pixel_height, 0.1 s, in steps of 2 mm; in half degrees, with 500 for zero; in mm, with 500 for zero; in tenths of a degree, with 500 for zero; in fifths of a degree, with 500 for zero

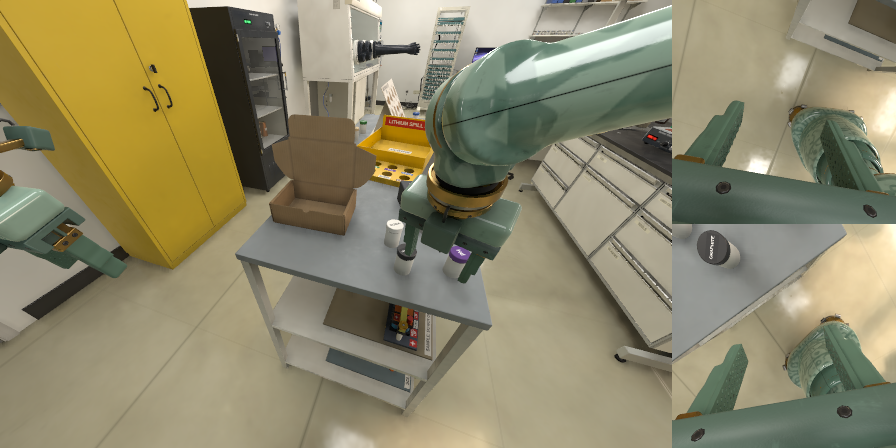R 148 248 224, 14 98 15, 76 -1 -65, 70. L -333 230 201, 5 98 21, 98 0 -20, 70. Base. Head 6 39. Camera 1304, 0 63 78, 100 0 0

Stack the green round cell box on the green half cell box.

R436258528 L087262537 B501456533 E499500
